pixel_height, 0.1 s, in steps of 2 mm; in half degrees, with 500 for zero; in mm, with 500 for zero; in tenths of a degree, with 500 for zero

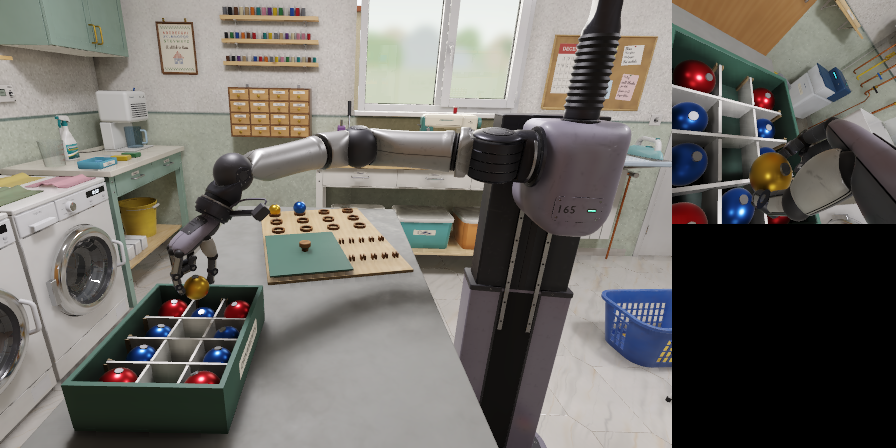R -235 314 563, 2 100 -1, -71 0 -70, 24, tips 12 14 105, 12 65 106, 5 37 57, -8 35 51. Base. Camera 1315, 1 34 94, 100 -2 0

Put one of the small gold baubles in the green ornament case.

R195282501500500500485t500504500i500495500m500500500r500500500 B519502500
